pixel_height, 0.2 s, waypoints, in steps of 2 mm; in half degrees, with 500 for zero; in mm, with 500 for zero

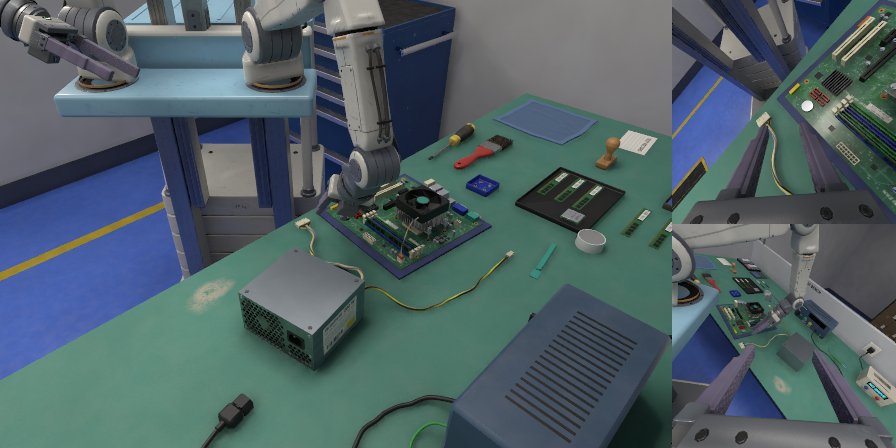R -350 276 773, 88 44 -19, -6 -30 -95, 80. L -10 578 804, -28 77 57, 95 31 5, 42. Camera 1491, 0 60 80, 100 1 0

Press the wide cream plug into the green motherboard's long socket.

R118070607 L321209456530475494500
